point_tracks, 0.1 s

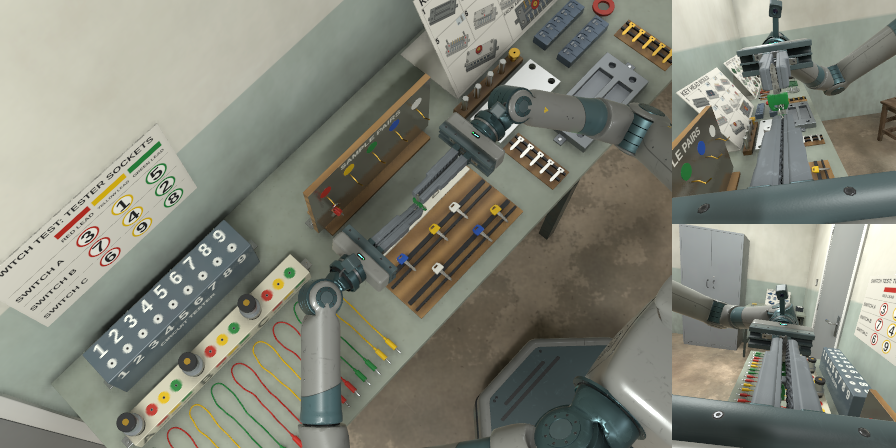R 164 -58 1565, -70 69 -19, -71 -64 30, 6. L 155 -23 1612, 71 -62 32, 70 65 -30, 1. Base. Camera 1813, -8 -34 -94
0: (463.0, 150.5, 1.588)
1: (425.8, 197.0, 1.561)
2: (415.8, 188.5, 1.569)
10: (371.0, 250.2, 1.574)
11: (417.6, 214.9, 1.609)
12: (409.7, 208.0, 1.615)
base: (0.000, 0.000, 0.000)

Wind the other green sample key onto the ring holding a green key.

0: (463.1, 150.3, 1.588)
1: (424.8, 195.8, 1.562)
2: (417.0, 189.2, 1.568)
10: (374.7, 254.7, 1.618)
11: (419.4, 213.0, 1.614)
12: (412.0, 206.5, 1.620)
